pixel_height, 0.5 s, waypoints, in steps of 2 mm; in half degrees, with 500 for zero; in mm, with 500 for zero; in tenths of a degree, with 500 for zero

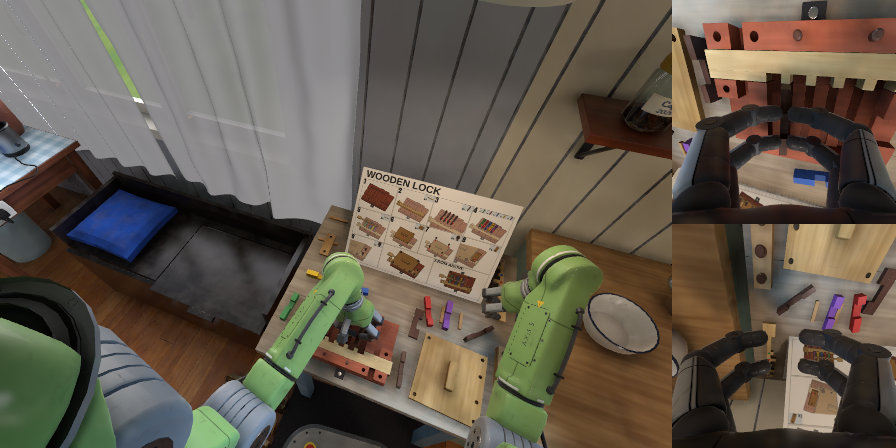R 400 699 294, 8 98 15, -97 4 25, 30, tips 18 -23 130, 18 23 131, -18 23 131, -18 -23 130. L 64 798 286, 20 97 -11, -91 23 34, 5, tips 18 11 130, 18 -10 130, -18 -10 131, -18 10 131. Base. Camera 1661, 0 78 63, 100 0 0

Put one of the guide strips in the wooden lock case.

R505311481500500500501t500500500i500501500m500501500r500501500 L359331425502500499495t500495497i500509495m500510495r500490494
